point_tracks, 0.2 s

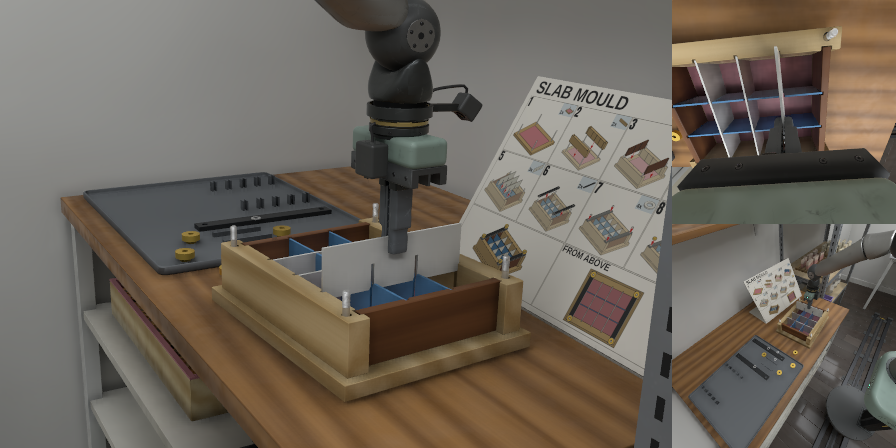R 64 18 917, -2 96 28, 54 25 -81, 2. Base. Camera 400, 2 -96 -29
0: (397.7, 131.9, 0.883)
1: (387.4, 237.1, 0.926)
2: (399.3, 242.4, 0.908)
base: (0.000, 0.000, 0.000)

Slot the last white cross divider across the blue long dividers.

0: (397.0, 153.2, 0.890)
1: (387.3, 257.0, 0.932)
2: (398.0, 262.1, 0.916)
